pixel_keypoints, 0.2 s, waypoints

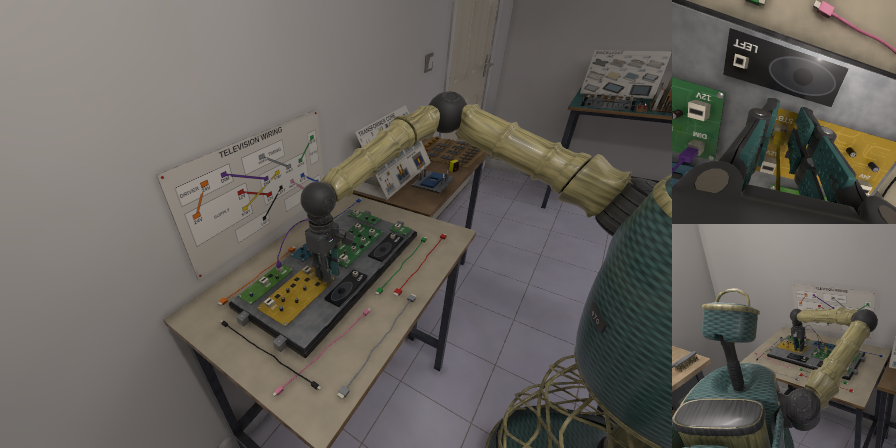R -25 132 959, 8 83 55, -60 48 -64, 23. Base. Camera 718, -7 -83 -55

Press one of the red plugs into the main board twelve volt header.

R488485447497535451487548449 B500500500
